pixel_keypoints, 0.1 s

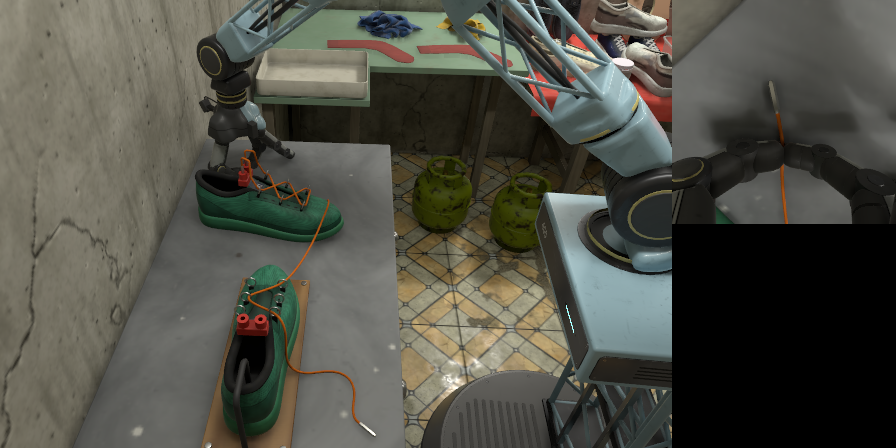R -210 -112 1189, -1 76 66, 67 -48 56, 0, tips 0 -11 159, 30 121 160, 0 7 161, -30 120 161. Camera 701, 1 -76 -65

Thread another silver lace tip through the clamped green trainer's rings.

R407357493408432492418425495t500506497i500493505m500490494r500494505
